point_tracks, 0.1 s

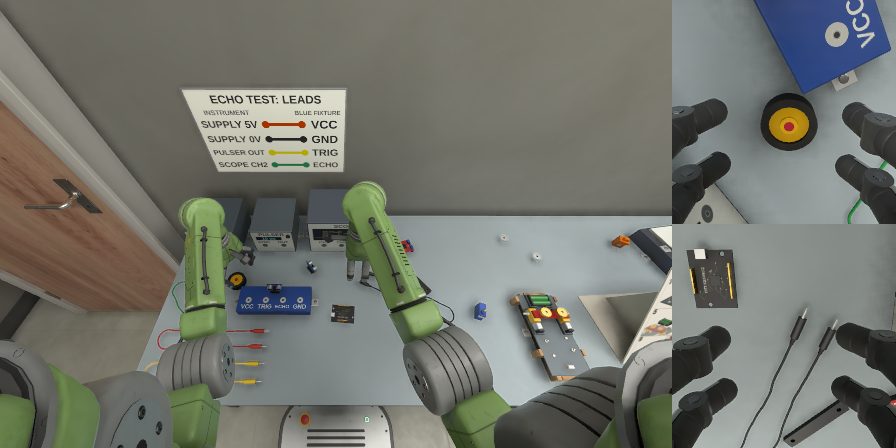R 58 112 725, 0 61 79, 7 -79 61, 61, tips 18 -39 147, 18 39 147, -18 38 147, -18 -39 147. L -297 138 781, 0 62 79, -50 68 -54, 67, tips 19 42 146, 18 -41 147, -18 -42 147, -18 42 147. Base. Head 0 52. Camera 1596, 0 -62 -79
0: (359.2, 239.1, 0.630)
1: (355.8, 277.1, 0.700)
2: (356.4, 251.1, 0.750)
3: (0.018, -0.039, 0.147)
4: (0.018, 0.039, 0.147)
5: (-0.018, 0.038, 0.147)
6: (-0.018, -0.039, 0.147)
10: (221.4, 247.2, 0.686)
11: (224.7, 281.0, 0.757)
12: (245.2, 258.2, 0.804)
13: (0.019, 0.042, 0.146)
14: (0.018, -0.041, 0.147)
15: (-0.018, -0.042, 0.147)
16: (-0.018, 0.042, 0.147)
base: (0.000, 0.000, 0.000)
head: (0.000, 0.902)

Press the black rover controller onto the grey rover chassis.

0: (353.1, 259.9, 0.637)
1: (350.2, 295.8, 0.706)
2: (351.2, 268.7, 0.757)
5: (-0.018, 0.039, 0.147)
10: (221.5, 247.4, 0.686)
11: (224.6, 281.2, 0.756)
12: (245.2, 258.3, 0.803)
13: (0.019, 0.041, 0.147)
14: (0.018, -0.042, 0.147)
